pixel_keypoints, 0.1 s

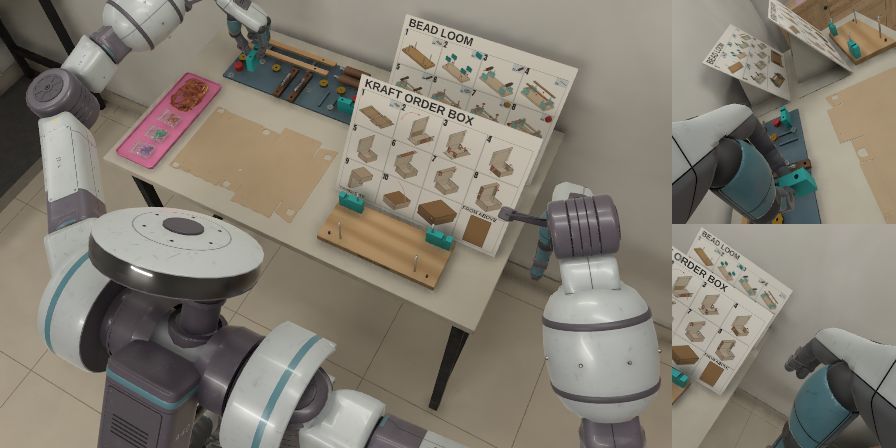R 374 24 1074, 4 53 85, 47 -76 45, 119, tips 21 -14 152, 30 130 154, 6 130 155. L -212 -446 1596, 2 52 85, -97 -21 15, 1, tips 21 -42 153, 24 -72 155, 9 -54 80. Base. Camera 2068, -5 -53 -85

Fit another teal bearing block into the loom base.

R732462500700566500724475500t500500500i500500500 L419208477423264477428264478t502484495i503517494m500499498 B500500500
